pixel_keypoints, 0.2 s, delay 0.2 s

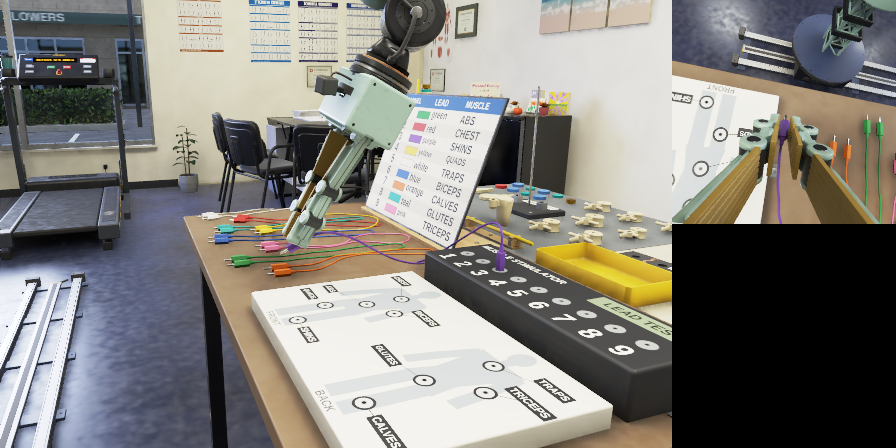R -53 6 844, -47 87 17, -35 -36 87, 12. Base. Camera 1117, 0 -97 -25

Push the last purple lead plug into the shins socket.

R479379434464504461458496447 B500500500
